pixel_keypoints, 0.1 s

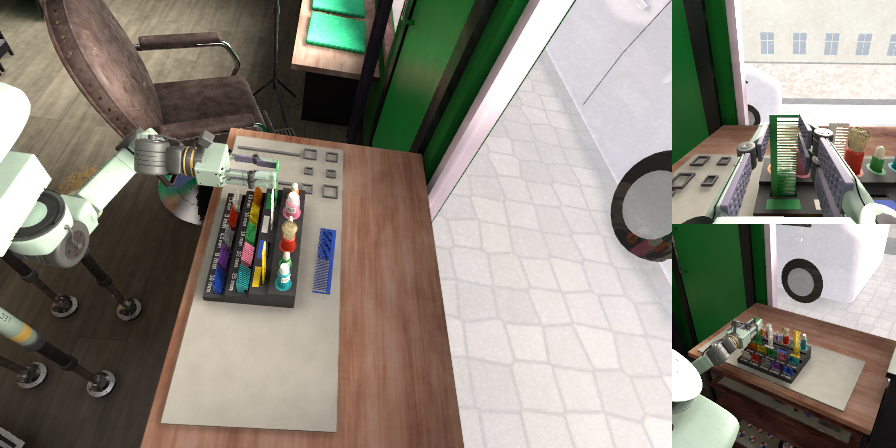R -147 -115 815, 99 11 11, -3 82 -58, 35. Base. Camera 798, 16 -56 -81

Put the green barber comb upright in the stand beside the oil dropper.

R377410500434404506431438495 B500500500
